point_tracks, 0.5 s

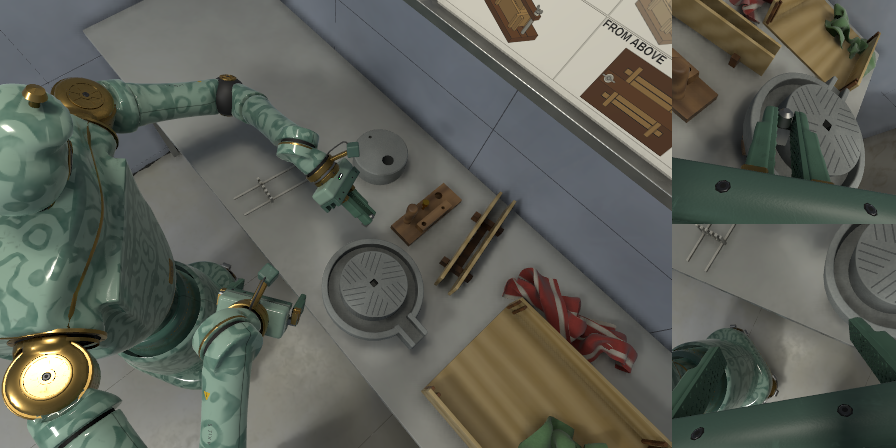R -122 129 746, 11 -15 98, 97 23 -8, 110. L 67 -18 861, 69 66 29, -38 67 -63, 13. Base. Camera 982, 2 -40 -92
0: (248.5, 316.9, 0.628)
1: (236.4, 283.7, 0.751)
2: (303.0, 300.8, 0.741)
10: (327.6, 175.7, 0.826)
11: (363.7, 219.7, 0.850)
12: (368.8, 209.6, 0.871)
base: (0.000, 0.000, 0.000)

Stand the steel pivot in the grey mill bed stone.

0: (248.6, 317.1, 0.628)
1: (236.4, 283.9, 0.751)
2: (303.1, 301.0, 0.741)
10: (329.0, 191.7, 0.831)
11: (365.6, 235.4, 0.845)
12: (370.3, 229.1, 0.855)
base: (0.000, 0.000, -0.001)
